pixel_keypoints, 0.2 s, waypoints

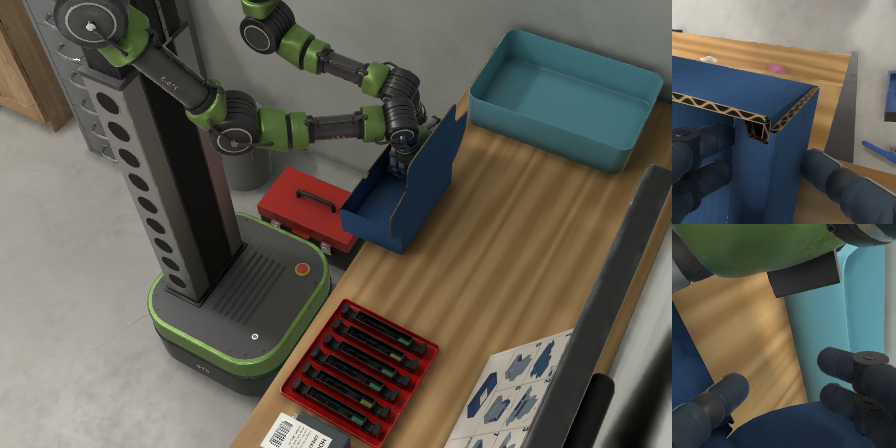R 243 -196 1861, 60 -18 78, 33 -83 -45, 39, tips 0 -29 145, 12 27 147, -12 28 147. L 175 -156 1964, -1 82 58, 49 -50 71, 35, tips 0 17 143, 12 -35 146, -12 -36 146. Base. Camera 1522, -5 -59 -80

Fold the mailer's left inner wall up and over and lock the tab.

R583405482603415484615378482t500500500i500500500m500500500 L579365483578423482570435486t500493498i500508499m500509499 B500500500
